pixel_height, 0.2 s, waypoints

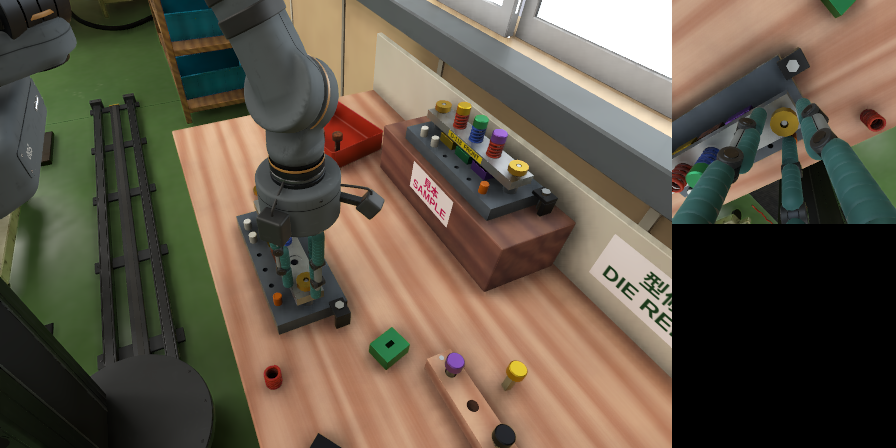R -41 497 386, 0 100 0, 57 0 -82, 38. Base. Camera 580, 1 70 71, 100 -1 0

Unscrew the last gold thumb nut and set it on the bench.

R305277083500551500500 B500500500
